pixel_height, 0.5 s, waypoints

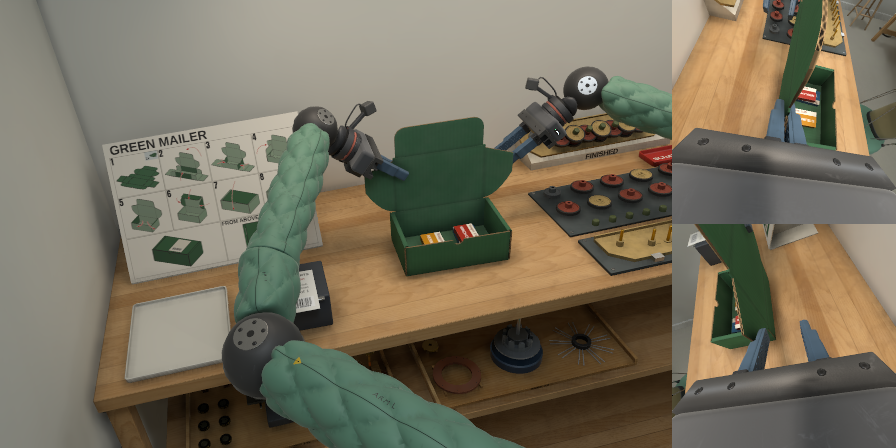R 310 629 1185, -79 60 -11, -14 0 99, 44. L 77 611 1110, 79 60 12, 14 0 -99, 3. Base. Camera 777, -5 55 84, 100 10 0

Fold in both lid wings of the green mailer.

R503164149500499500510 L400172166500500500497 B500500500
